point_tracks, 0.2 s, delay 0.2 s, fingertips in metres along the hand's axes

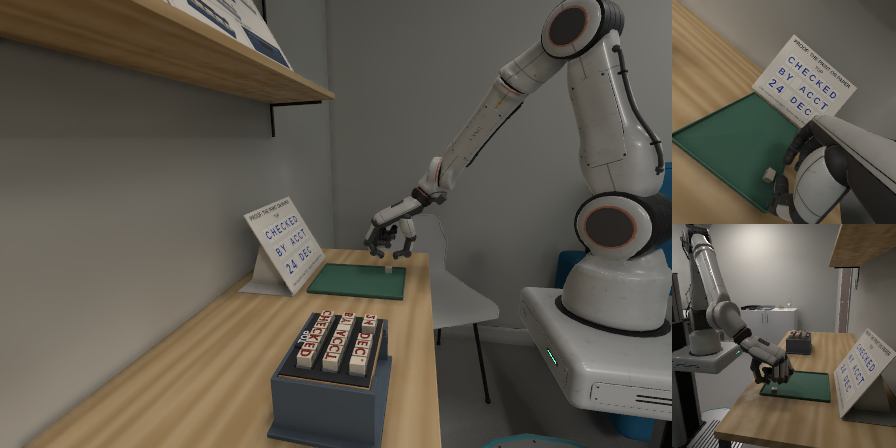R 156 104 988, -3 97 25, -99 -7 15, 9, tips 24 45 155, 25 89 157, 9 62 105, -14 57 94, -30 55 84. Base. Camera 379, -3 -97 -24
0: (390.3, 218.7, 0.958)
1: (392.4, 258.2, 0.986)
2: (382.5, 257.4, 0.990)
3 thumb: (0.024, 0.045, 0.155)
4 index: (0.025, 0.089, 0.157)
5 middle: (0.009, 0.062, 0.105)
6 ring: (-0.014, 0.057, 0.094)
7 little: (-0.030, 0.055, 0.084)
base: (0.000, 0.000, 0.000)

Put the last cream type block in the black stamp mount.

0: (390.2, 222.7, 0.953)
1: (392.3, 262.3, 0.980)
2: (382.5, 261.5, 0.985)
4 index: (0.025, 0.089, 0.156)
5 middle: (0.009, 0.062, 0.106)
